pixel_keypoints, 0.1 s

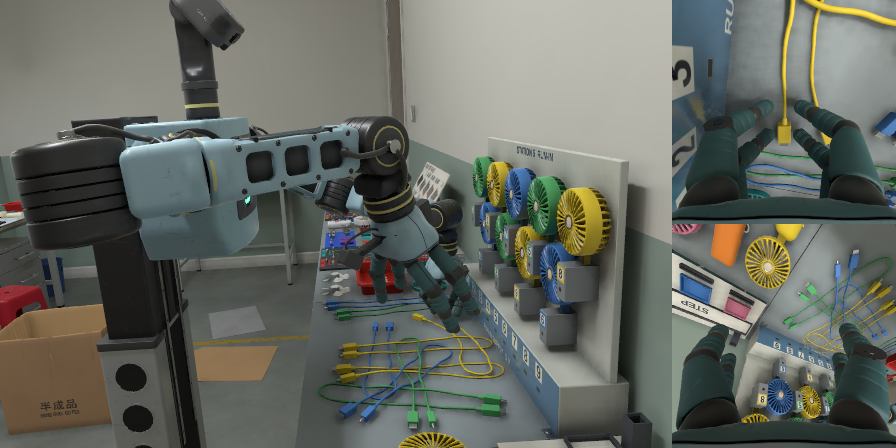R 114 99 674, 34 86 38, -56 -14 81, 112, tips 19 -66 131, 19 66 131, -19 66 131, -19 -66 131. L 252 197 1183, 7 98 20, -95 13 -28, 20, tips 19 18 132, 19 -19 131, -19 -19 131, -19 19 131. Base. Camera 1288, -7 -97 -22

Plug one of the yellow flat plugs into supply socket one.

R559494500i500500500r500500500 L606558503602634504613631501t500494500i500504500m500504500r500496500 B500500500
